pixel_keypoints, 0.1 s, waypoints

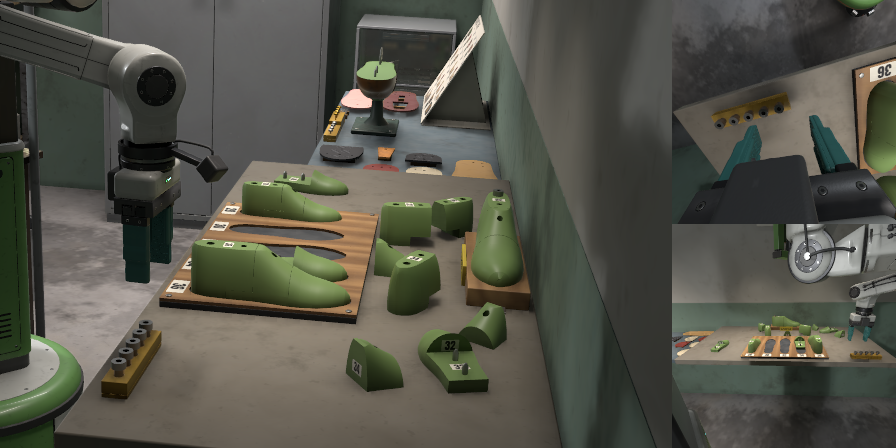R -228 47 1292, -5 95 31, 20 -29 93, 62. Base. Camera 566, 5 -95 -31

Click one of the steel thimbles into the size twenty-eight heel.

R312430501297579518327565485 B500500500
